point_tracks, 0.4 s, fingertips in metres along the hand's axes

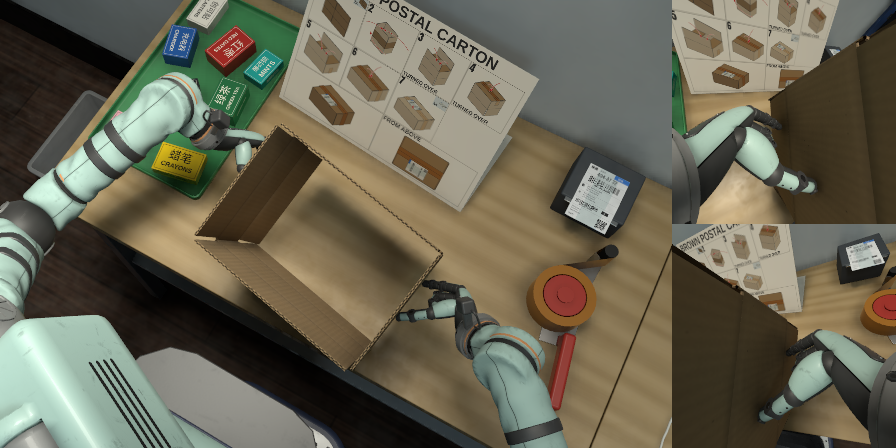R 120 110 1082, -84 -9 53, 51 -42 75, 55, tips 6 -7 103, 10 84 105, 5 37 61. L -105 -64 1145, 43 88 19, -53 42 -74, 56, tips 15 7 103, 12 -87 104, 5 -37 62. Base. Camera 1245, 1 -35 -94
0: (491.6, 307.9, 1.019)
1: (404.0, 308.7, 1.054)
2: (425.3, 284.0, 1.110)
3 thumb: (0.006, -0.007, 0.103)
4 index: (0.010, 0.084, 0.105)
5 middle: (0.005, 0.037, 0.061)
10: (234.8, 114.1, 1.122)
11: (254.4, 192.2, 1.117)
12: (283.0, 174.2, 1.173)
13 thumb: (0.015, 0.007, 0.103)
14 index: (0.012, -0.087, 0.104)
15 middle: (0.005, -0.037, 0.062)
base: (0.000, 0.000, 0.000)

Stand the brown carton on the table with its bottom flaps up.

0: (487.7, 310.8, 1.055)
1: (401.6, 306.0, 1.072)
2: (418.3, 292.7, 1.139)
3 thumb: (0.013, -0.007, 0.104)
4 index: (0.013, 0.086, 0.105)
10: (256.3, 111.6, 1.167)
11: (269.1, 184.9, 1.146)
12: (287.6, 180.1, 1.199)
13 thumb: (0.017, 0.005, 0.103)
14 index: (0.014, -0.077, 0.107)
